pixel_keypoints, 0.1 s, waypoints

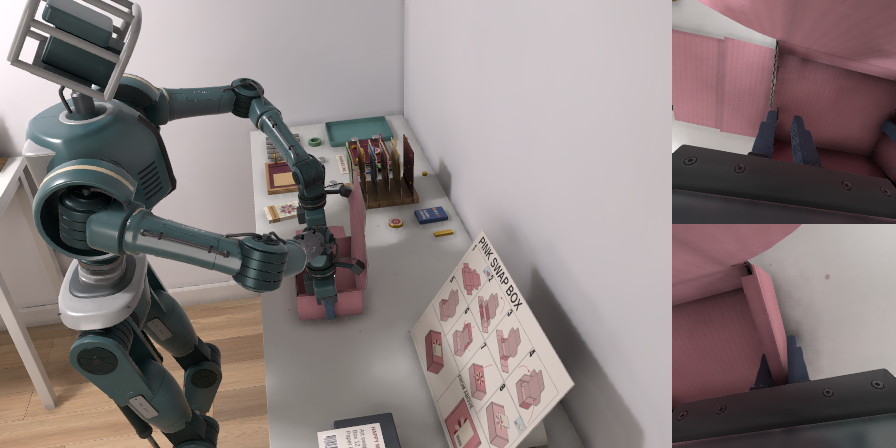R -13 207 1499, 14 81 56, 9 56 -83, 9. L -39 50 1628, 13 82 56, 9 55 -83, 20. Base. Camera 1027, -6 -83 -56

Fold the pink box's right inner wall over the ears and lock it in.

R486575505493629502494638506 L475444498484516487481491508 B500500500
